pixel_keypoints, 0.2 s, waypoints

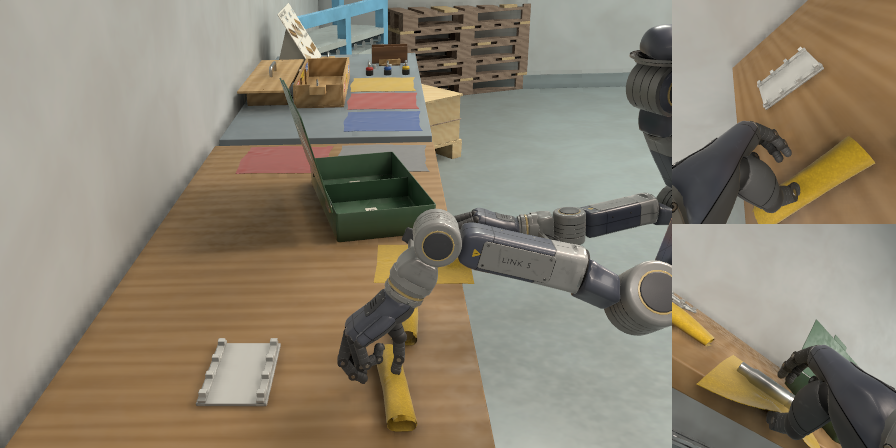R 248 54 1603, -74 59 31, -67 -70 -24, 44, tips 15 17 124, 24 76 125, 6 77 125, -10 40 66, -21 39 60. L 64 220 1168, 18 91 38, 98 -17 -5, 36, tips 15 -21 124, 24 -72 126, 6 -72 125, -10 -40 66, -22 -39 60. Base. Camera 1542, -4 -92 -38

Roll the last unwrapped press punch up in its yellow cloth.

R663485500627553499608521500t500500500i500500500m500500500l500500500 L528612499557710500524718499t500500500i500499500m500499501r500500500l500500499 B500500500
